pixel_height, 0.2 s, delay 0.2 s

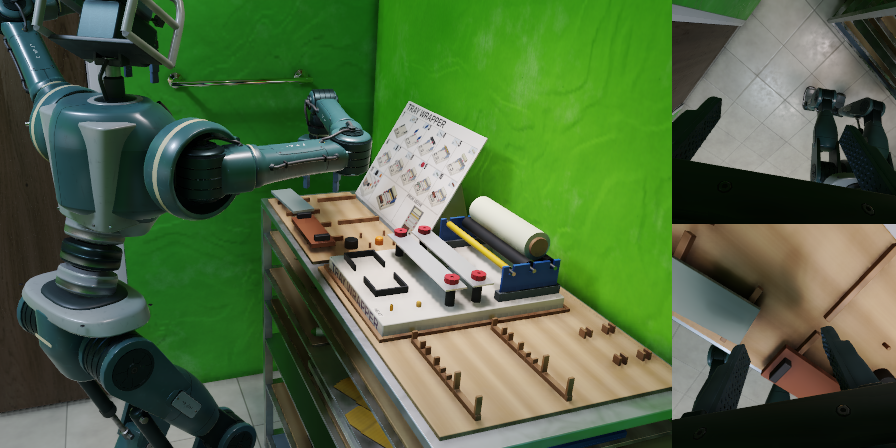R -23 538 1599, 0 100 0, 94 0 -33, 67. L -507 312 1796, 0 100 0, 75 0 -66, 110. Base. Camera 640, 1 37 93, 100 -3 0

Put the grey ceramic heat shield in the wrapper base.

R308181098500465500500 L140074328 B500500500
